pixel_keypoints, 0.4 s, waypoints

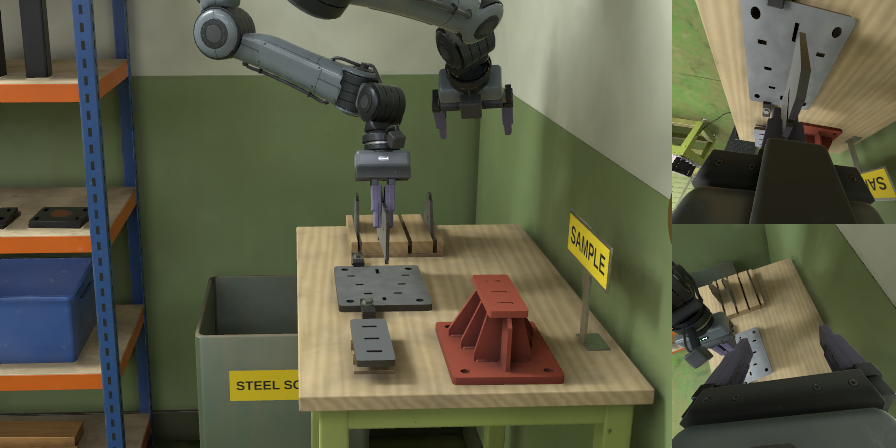R 228 -160 1498, 20 52 83, 98 -4 -20, 94. L 83 -6 1611, 1 100 -6, 100 -1 5, 10. Base. Camera 594, 0 -96 -29

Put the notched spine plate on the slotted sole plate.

R632282500 L543401499550502499538502499
